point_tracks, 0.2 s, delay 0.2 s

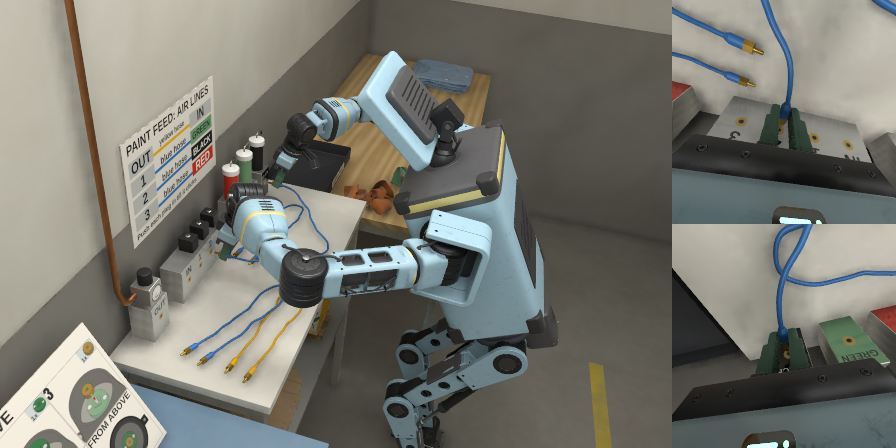R -182 -131 1900, -39 73 56, -26 50 -83, 13. L -290 77 1588, -36 69 64, -28 57 -77, 13. Base. Camera 1059, 8 -82 -57
0: (290.5, 151.1, 1.833)
1: (279.1, 179.1, 1.914)
2: (275.5, 183.8, 1.886)
10: (236.4, 220.9, 1.511)
11: (222.2, 256.1, 1.575)
12: (227.6, 248.4, 1.601)
base: (0.000, 0.000, 0.000)

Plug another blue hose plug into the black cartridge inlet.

0: (284.9, 149.9, 1.837)
1: (273.0, 178.8, 1.913)
2: (270.8, 181.6, 1.896)
10: (229.5, 219.2, 1.515)
11: (216.5, 252.9, 1.583)
12: (219.7, 248.3, 1.599)
